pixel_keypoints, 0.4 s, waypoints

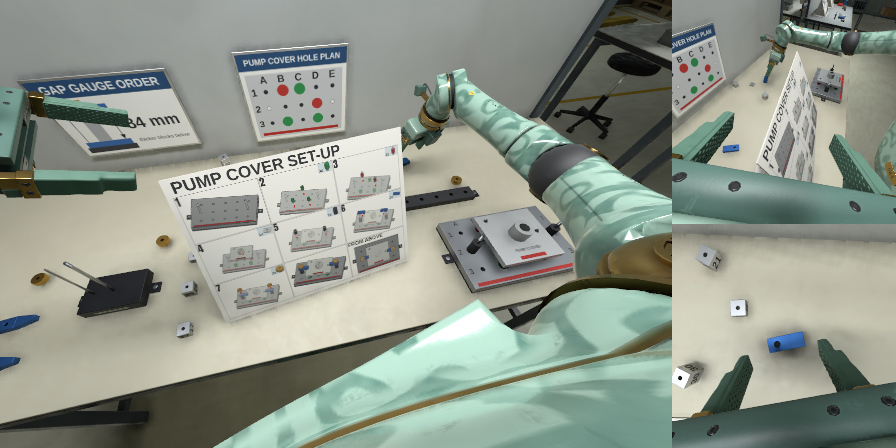R 213 -221 747, -17 32 93, 87 -40 30, 76. L -261 -93 306, 78 -9 62, 45 77 -45, 110. Base. Camera 1390, 0 -59 -80

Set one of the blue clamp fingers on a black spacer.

R583368574553413564576397562 L127365499 B500500500
